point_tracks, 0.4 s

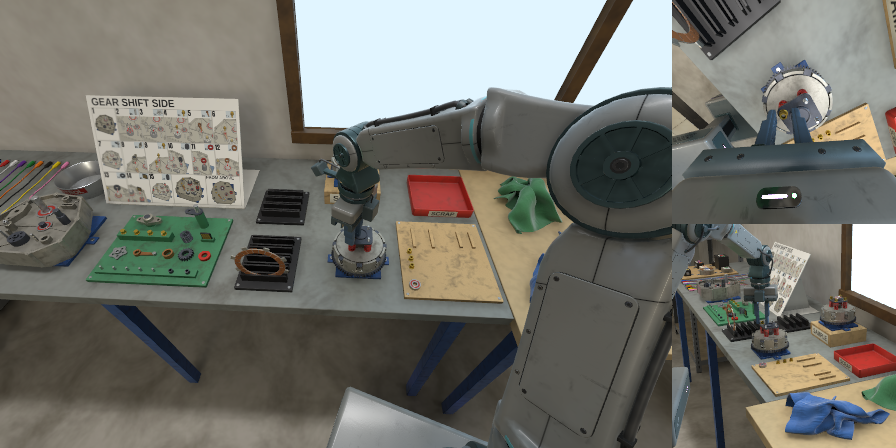R 38 24 669, 0 69 73, 51 -63 59, 21. Base. Head 21 46. Camera 617, 0 -69 -72
0: (354.7, 193.0, 0.582)
1: (347.6, 240.1, 0.657)
2: (356.3, 228.1, 0.681)
base: (0.000, 0.000, 0.000)
head: (0.359, 0.809)

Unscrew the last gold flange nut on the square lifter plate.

0: (354.6, 192.8, 0.581)
1: (342.6, 234.4, 0.667)
2: (361.1, 233.4, 0.669)
head: (0.356, 0.809)
